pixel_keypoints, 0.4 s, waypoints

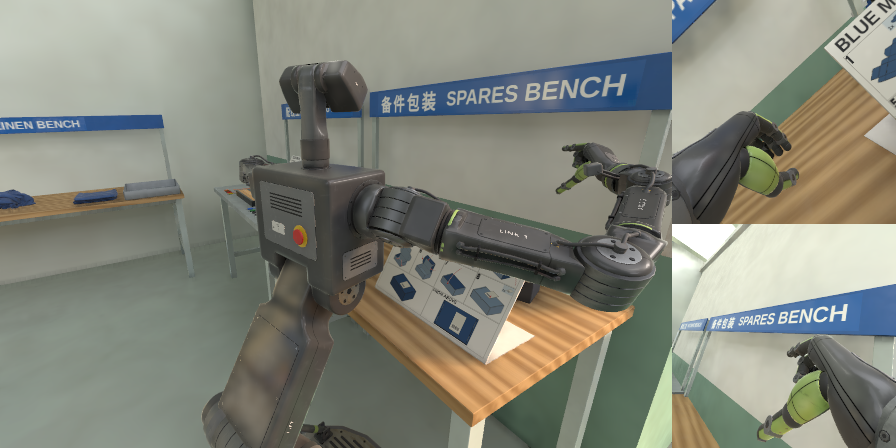R 586 -142 841, -17 14 98, 26 -95 18, 72, tips 15 -12 123, 15 105 124, 6 43 74, -10 40 66, -21 39 59. L 138 -29 1204, 35 85 39, -89 44 -16, 26, tips 15 -26 124, 21 -67 125, 4 -67 126, -12 -68 122, -27 -70 110. Base. Camera 543, -3 -95 -31

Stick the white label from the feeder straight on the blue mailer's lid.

R770409504723453504727408502t500508501i500496501m500500501r500500499l500500500 L526443500530492499543482501t500500500i500500500m500500500r500500500l500500500 B500500500
